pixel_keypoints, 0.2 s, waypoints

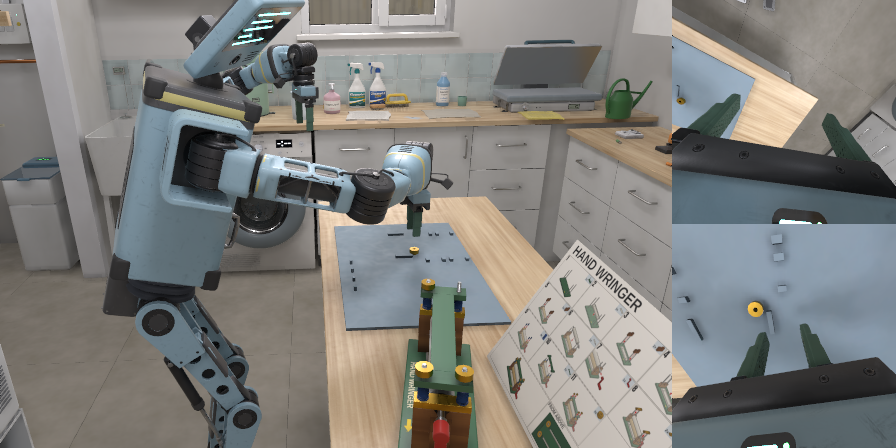R 214 13 1477, 0 93 38, 17 37 -91, 42. L -100 -321 1705, 1 92 39, -32 -36 87, 110. Base. Camera 689, -1 -92 -38

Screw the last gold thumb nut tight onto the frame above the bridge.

R576443530570497528580509531 L467291500463343500473355500 B500500500
